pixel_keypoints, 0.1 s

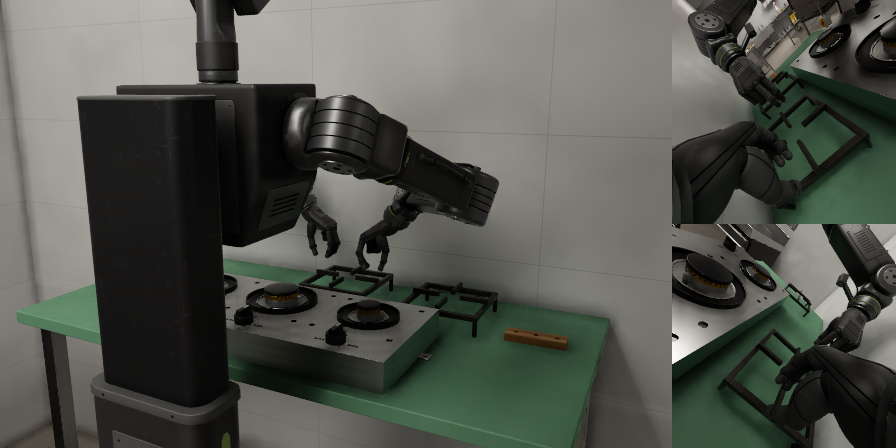R 87 97 1467, 1 98 22, -88 -10 47, 25, tips 13 20 104, 20 58 105, 5 58 105, -9 34 55, -18 32 50. L -36 71 1582, 1 97 23, -88 -10 47, 25, tips 12 -21 105, 20 -58 105, 5 -58 105, -8 -34 55, -18 -33 50. Base. Camera 521, -1 -97 -22

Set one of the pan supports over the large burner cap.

R536490500546566500526561502t500500500i500500500m500500500r500500500l500500500 L484474501476542502495546500t500500500i500500500m500500500r500500500l500500500 B500500500
